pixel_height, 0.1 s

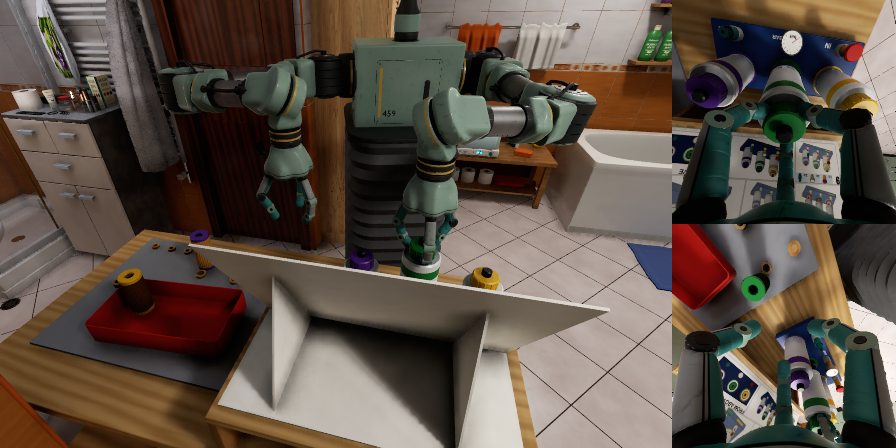R -97 378 625, 0 100 0, 96 0 27, 61, tips 0 -38 146, 34 20 147, -34 19 147. L 155 393 510, 0 100 0, 92 0 38, 37, tips 0 25 144, 20 -13 144, -28 -12 145. Base. Camera 626, -1 55 83, 100 2 0

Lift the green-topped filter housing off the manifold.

R294210249500500500501t500500500i500499500m500500500 L427213306500500500485t500472485i466520474m544519469
